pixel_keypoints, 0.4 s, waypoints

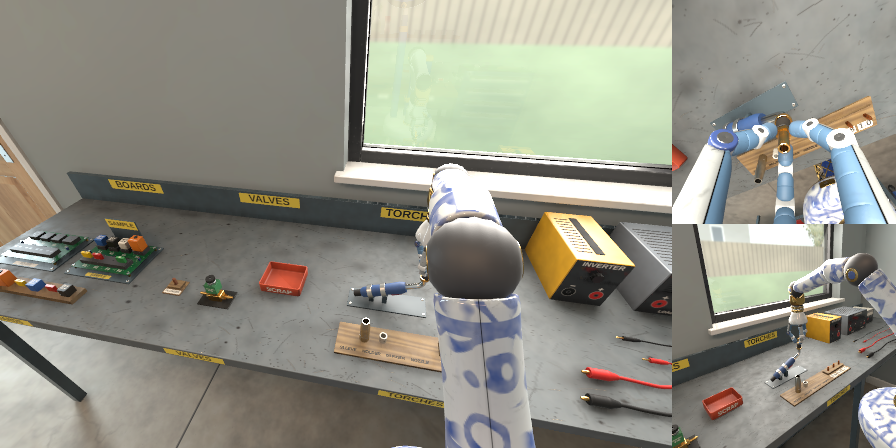R 239 113 747, 1 80 60, 36 56 -75, 19, tips 0 -18 146, 16 6 145, -13 10 145. Base. Camera 710, 0 -80 -60

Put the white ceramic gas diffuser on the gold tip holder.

R600506494585551501597570489t500494501i504506501m493502501 B500500500
